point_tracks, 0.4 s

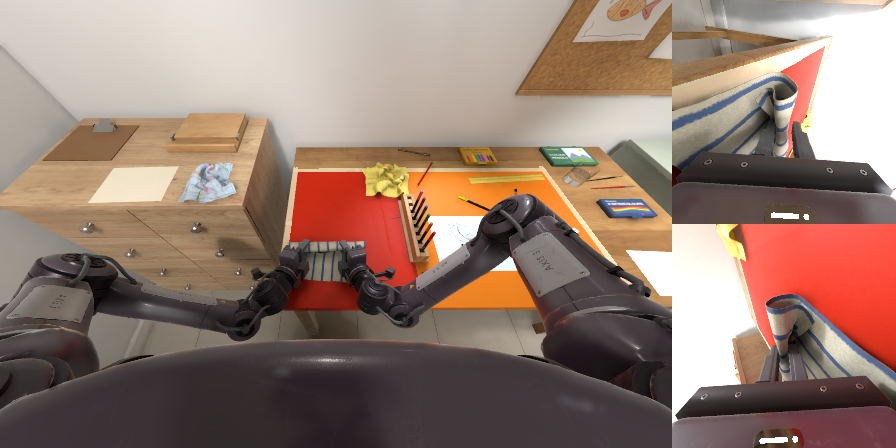R 23 72 708, -31 -49 82, 0 86 51, 13. L -94 73 708, 30 -49 82, 0 -86 -51, 22. Base. Head 0 56. Camera 1409, 0 -56 -83
0: (357.2, 270.9, 0.610)
1: (342.4, 241.5, 0.700)
2: (342.2, 249.9, 0.716)
10: (287.1, 271.4, 0.610)
11: (304.7, 240.6, 0.697)
12: (305.6, 251.3, 0.719)
base: (0.000, 0.000, 0.000)
head: (0.000, 0.977)

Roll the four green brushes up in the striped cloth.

0: (357.2, 270.8, 0.610)
1: (342.4, 241.8, 0.700)
2: (342.3, 249.4, 0.715)
10: (286.6, 272.8, 0.605)
11: (304.3, 241.6, 0.693)
12: (305.3, 252.4, 0.714)
head: (-0.003, 0.977)
